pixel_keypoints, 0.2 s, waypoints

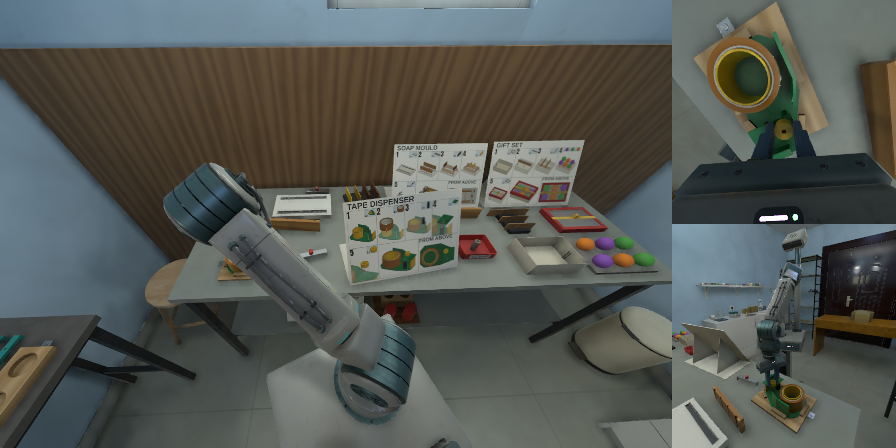R -275 78 824, -1 70 72, 35 -67 66, 25. Base. Head -25 46. Camera 732, 0 -70 -72

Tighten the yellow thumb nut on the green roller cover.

R416496500420539494429523504 B500500500 E499500
